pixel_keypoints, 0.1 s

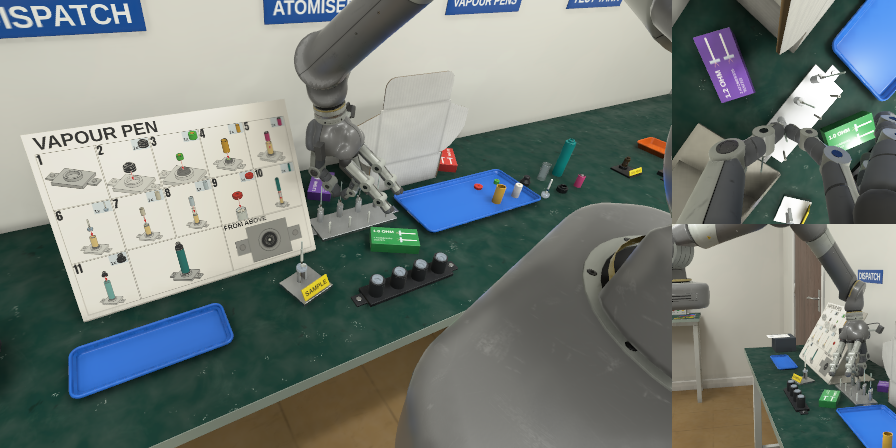R 9 -75 870, 11 71 70, 90 23 -37, 0, tips 0 -12 176, 30 118 163, 0 10 178, -30 119 162. Camera 1354, 6 -79 -61

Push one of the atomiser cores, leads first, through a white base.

R497373496t500506498i500492506m500490496r500492506
